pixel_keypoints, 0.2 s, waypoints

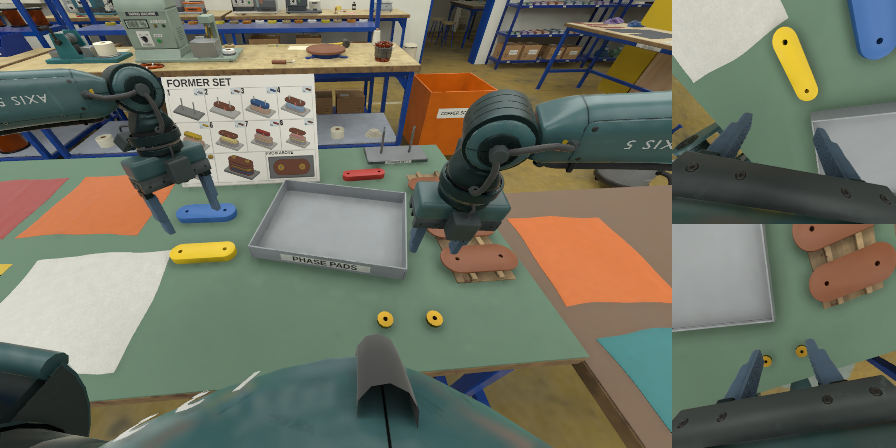R 162 34 421, 1 61 79, 100 4 -4, 56. L -267 -18 475, 8 82 57, 59 -50 64, 80. Base. Head 8 45. Camera 1317, 0 -71 -71

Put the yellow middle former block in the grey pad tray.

R616481494566548497612551499 L327401521377470529333513524 B500500500
